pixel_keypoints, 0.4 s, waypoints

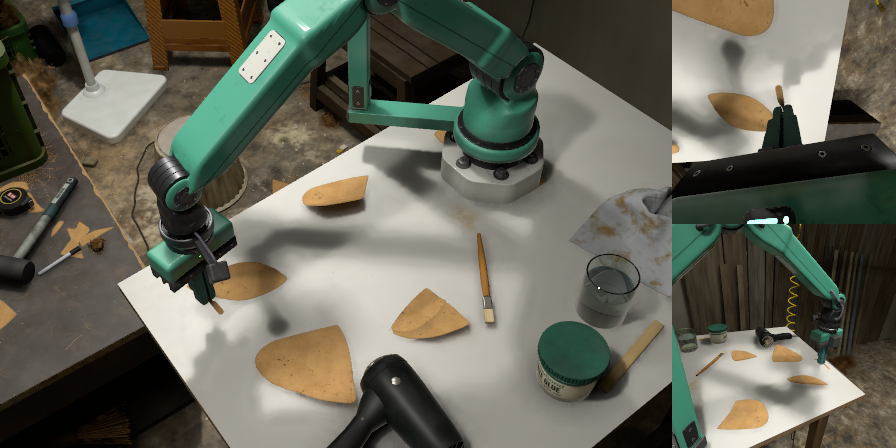R -187 97 1100, 3 67 74, -68 56 -47, 2. Camera 937, -3 -67 -74

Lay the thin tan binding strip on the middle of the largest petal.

R441583455453658458444669459
